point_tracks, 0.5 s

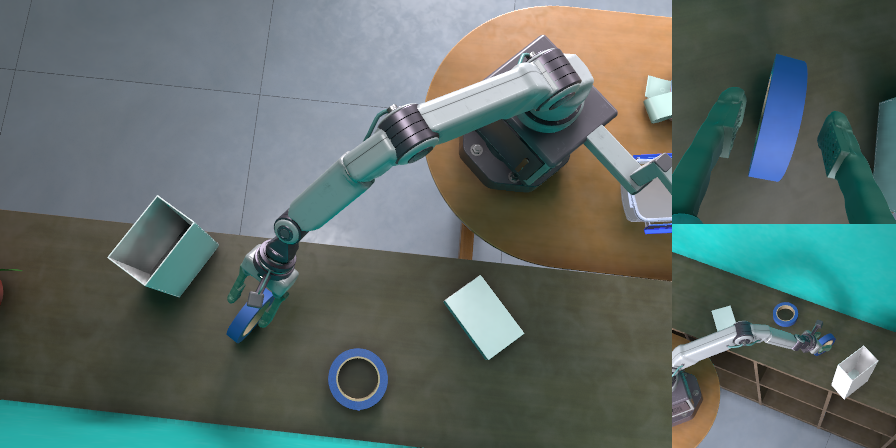R -152 146 1082, -39 66 64, -80 -59 12, 55. Camera 1200, 0 -20 -98
0: (272.1, 263.1, 1.005)
1: (266.8, 317.5, 1.077)
2: (233.9, 292.0, 1.087)

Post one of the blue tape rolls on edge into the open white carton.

0: (272.1, 263.1, 1.005)
1: (259.0, 311.6, 1.079)
2: (241.4, 298.0, 1.084)
